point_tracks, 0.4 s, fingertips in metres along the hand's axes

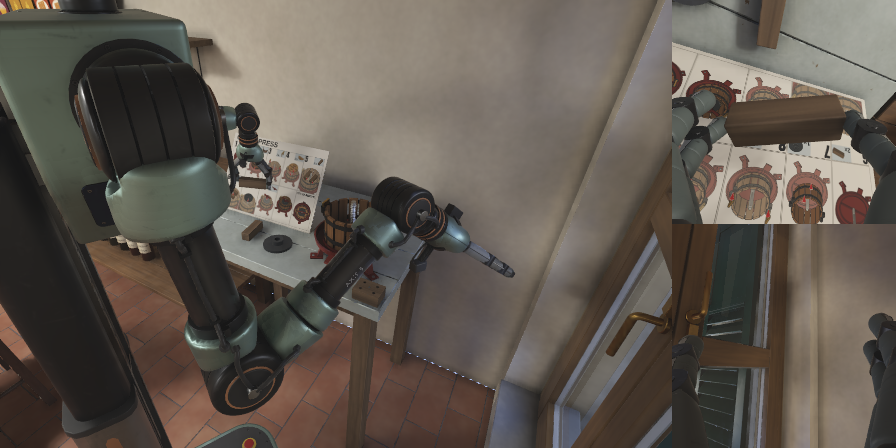R 257 52 686, 68 34 65, -52 -39 76, 126, tips 0 -75 146, 12 74 147, -12 74 147. L -290 -151 1257, -8 72 69, -98 -19 8, 95, tips 0 55 145, 12 -61 147, -12 -52 147. Base. Camera 730, 2 -85 -53
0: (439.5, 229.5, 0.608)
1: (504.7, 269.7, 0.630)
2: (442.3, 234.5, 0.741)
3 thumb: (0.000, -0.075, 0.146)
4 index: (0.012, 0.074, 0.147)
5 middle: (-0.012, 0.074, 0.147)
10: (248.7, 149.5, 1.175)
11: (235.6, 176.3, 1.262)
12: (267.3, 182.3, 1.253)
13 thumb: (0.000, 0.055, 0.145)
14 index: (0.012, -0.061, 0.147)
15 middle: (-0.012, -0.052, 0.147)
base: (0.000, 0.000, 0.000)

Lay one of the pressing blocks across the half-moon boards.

0: (440.6, 230.1, 0.608)
1: (505.8, 270.2, 0.630)
2: (443.1, 235.0, 0.741)
10: (278.1, 149.1, 1.116)
11: (263.3, 180.6, 1.190)
12: (293.7, 179.4, 1.210)
13 thumb: (0.000, 0.041, 0.146)
14 index: (0.012, -0.062, 0.147)
15 middle: (-0.012, -0.034, 0.147)
